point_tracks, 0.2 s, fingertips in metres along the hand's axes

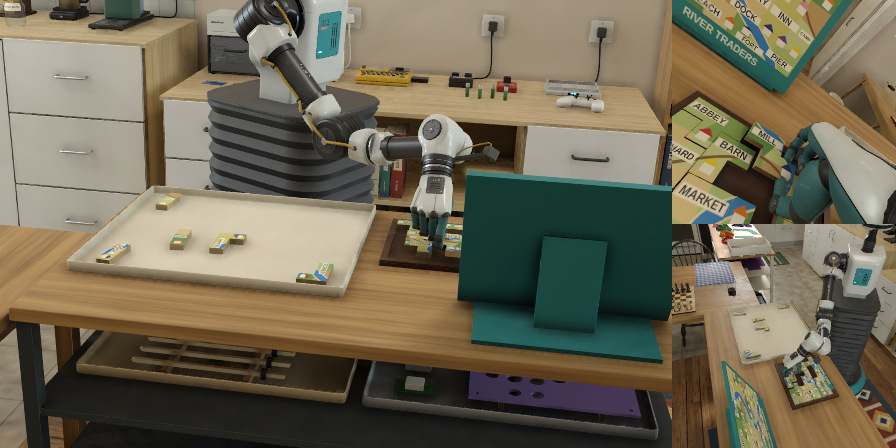R 202 44 1834, 1 94 35, -21 35 -92, 13, tips 16 27 107, 17 65 109, 6 45 62, -10 43 55, -22 42 51. Base. Camera 708, 3 -94 -35
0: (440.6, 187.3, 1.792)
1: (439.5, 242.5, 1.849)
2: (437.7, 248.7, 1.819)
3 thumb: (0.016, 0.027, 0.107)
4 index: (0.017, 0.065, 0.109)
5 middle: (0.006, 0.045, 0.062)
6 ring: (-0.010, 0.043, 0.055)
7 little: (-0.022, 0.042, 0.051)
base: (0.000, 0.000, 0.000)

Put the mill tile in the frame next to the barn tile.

0: (440.6, 192.0, 1.796)
1: (439.4, 248.1, 1.848)
2: (438.3, 251.9, 1.830)
3 thumb: (0.017, 0.036, 0.103)
4 index: (0.020, 0.053, 0.103)
5 middle: (0.006, 0.045, 0.063)
6 ring: (-0.010, 0.044, 0.055)
7 little: (-0.021, 0.042, 0.051)
base: (0.000, 0.000, 0.001)
